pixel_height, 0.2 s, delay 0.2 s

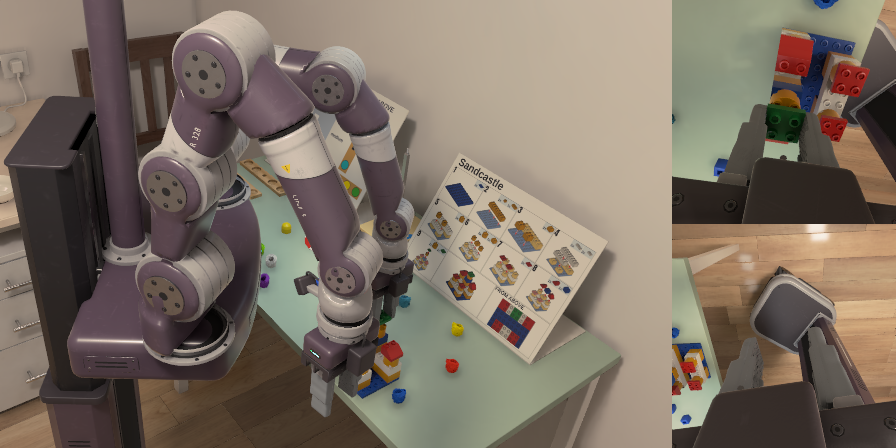R 53 737 676, -1 100 0, -69 -1 -72, 42. L 156 922 1060, 1 100 0, -80 1 -60, 31. Base. Camera 1057, 4 56 83, 100 -7 0

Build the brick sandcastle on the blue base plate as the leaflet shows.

R334393321 L380313133500500500470 B500500500
